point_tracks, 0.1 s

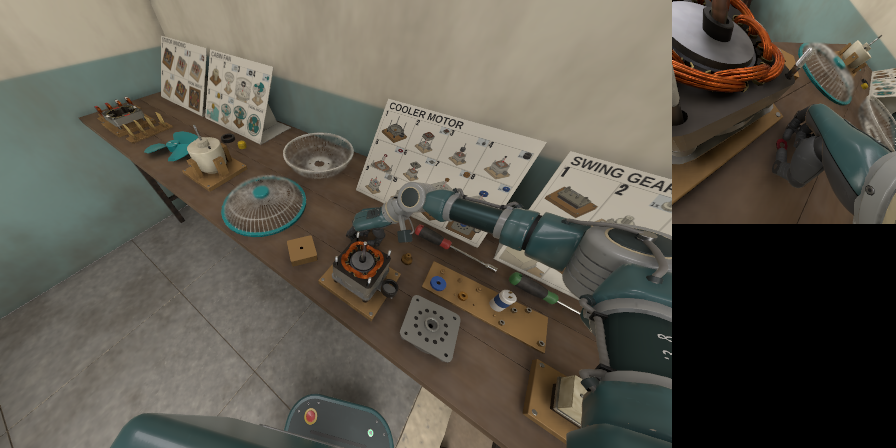R 81 57 690, -1 65 76, -97 -19 14, 6, tips 18 31 107, 18 61 108, 6 44 66, -10 40 59, -21 40 53. Base. Camera 560, 0 -65 -76
0: (367.2, 214.9, 0.599)
1: (366.8, 243.2, 0.688)
2: (358.1, 241.4, 0.692)
3: (0.018, 0.031, 0.107)
4: (0.018, 0.061, 0.108)
5: (0.006, 0.044, 0.066)
6: (-0.010, 0.040, 0.059)
7: (-0.021, 0.040, 0.053)
base: (0.000, 0.000, 0.000)

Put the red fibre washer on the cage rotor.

0: (367.5, 213.2, 0.594)
1: (366.0, 241.7, 0.684)
2: (359.3, 240.4, 0.686)
3: (0.018, 0.035, 0.105)
4: (0.019, 0.056, 0.107)
5: (0.006, 0.044, 0.064)
6: (-0.010, 0.041, 0.058)
